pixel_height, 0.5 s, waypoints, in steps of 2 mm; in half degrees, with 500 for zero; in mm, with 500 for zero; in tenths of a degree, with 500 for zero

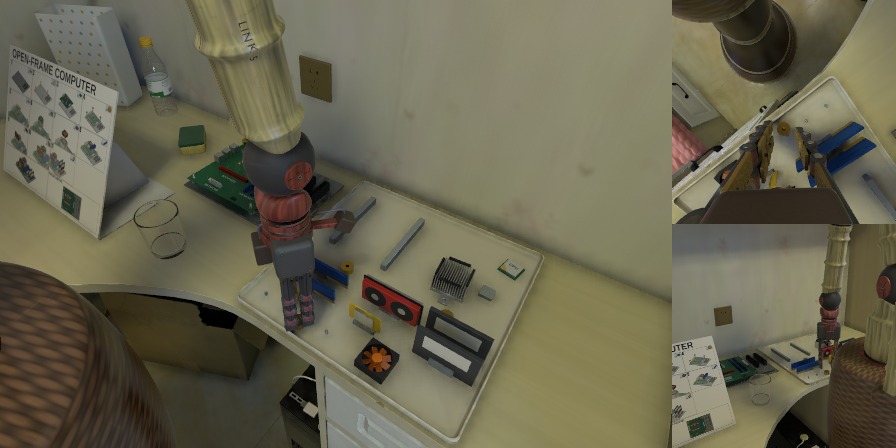R -68 543 392, -1 100 -1, -31 0 95, 35. Base. Camera 1379, 0 68 73, 100 0 0

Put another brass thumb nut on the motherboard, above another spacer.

R295312409500500500500 B500500500
